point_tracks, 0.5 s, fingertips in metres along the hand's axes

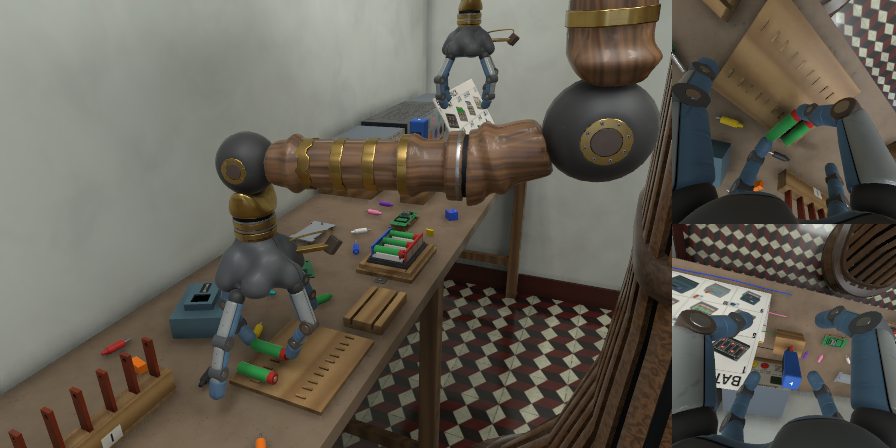R 342 -331 1355, 5 92 38, -87 23 -43, 121, tips 0 -70 179, 70 0 179, 0 70 179, -70 0 179. L -101 179 785, 6 92 39, 87 15 -47, 59, tips 0 38 179, 119 0 175, 0 -41 179, -119 0 175. Base. Camera 513, -5 -92 -39
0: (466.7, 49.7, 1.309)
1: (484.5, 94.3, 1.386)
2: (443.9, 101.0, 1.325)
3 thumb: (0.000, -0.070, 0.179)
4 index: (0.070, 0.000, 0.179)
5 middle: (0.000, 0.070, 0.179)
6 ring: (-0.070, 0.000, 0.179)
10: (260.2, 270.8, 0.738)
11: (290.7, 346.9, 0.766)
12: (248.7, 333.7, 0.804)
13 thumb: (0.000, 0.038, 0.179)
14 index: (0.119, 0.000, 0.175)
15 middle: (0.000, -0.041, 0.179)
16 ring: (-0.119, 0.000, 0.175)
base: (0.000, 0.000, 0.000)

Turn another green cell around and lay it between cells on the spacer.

0: (466.9, 49.7, 1.309)
1: (484.7, 94.3, 1.386)
2: (444.0, 100.9, 1.325)
3 thumb: (0.000, -0.071, 0.178)
10: (295.4, 213.6, 0.785)
11: (307.9, 291.6, 0.804)
12: (296.3, 273.6, 0.860)
13 thumb: (0.000, 0.030, 0.175)
14 index: (0.115, 0.000, 0.177)
15 middle: (0.000, -0.028, 0.174)
16 ring: (-0.116, 0.000, 0.177)
